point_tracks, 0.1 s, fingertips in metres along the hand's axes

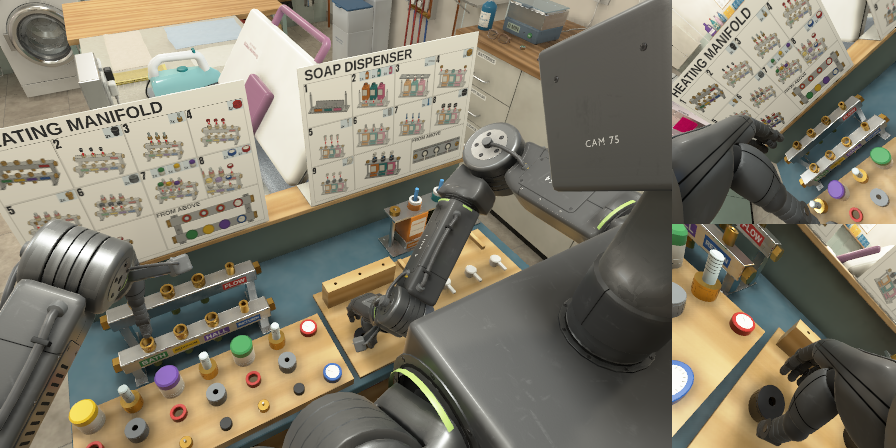R 52 212 853, -1 72 69, -45 -62 64, 55, tips 12 6 104, 17 73 106, 3 73 105, -10 74 102, -23 75 91. L -258 100 560, -1 72 69, 46 62 -64, 81, tips 13 10 103, 18 -89 104, 3 -90 105, -11 -90 102, -24 -88 86. Base. Camera 794, 1 -72 -69
0: (364.8, 292.3, 0.770)
1: (370.8, 344.1, 0.829)
2: (352.3, 314.7, 0.877)
3 thumb: (0.012, 0.006, 0.104)
4 index: (0.017, 0.073, 0.106)
5 middle: (0.003, 0.073, 0.105)
6 ring: (-0.010, 0.074, 0.102)
7 little: (-0.023, 0.075, 0.091)
10: (105.0, 235.1, 0.477)
11: (144.9, 329.2, 0.528)
12: (132.5, 272.8, 0.592)
13 thumb: (0.013, 0.010, 0.103)
14 index: (0.018, -0.089, 0.104)
15 middle: (0.003, -0.090, 0.105)
16 ring: (-0.011, -0.090, 0.102)
17 little: (-0.024, -0.088, 0.086)
base: (0.000, 0.000, 0.000)

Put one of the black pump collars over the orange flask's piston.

0: (365.5, 295.2, 0.776)
1: (370.9, 345.7, 0.836)
2: (353.3, 317.8, 0.882)
3 thumb: (0.012, 0.009, 0.104)
4 index: (0.017, 0.071, 0.106)
5 middle: (0.003, 0.070, 0.105)
6 ring: (-0.010, 0.071, 0.102)
7 little: (-0.023, 0.071, 0.092)
10: (104.9, 235.1, 0.477)
11: (144.7, 329.3, 0.528)
12: (132.4, 272.9, 0.592)
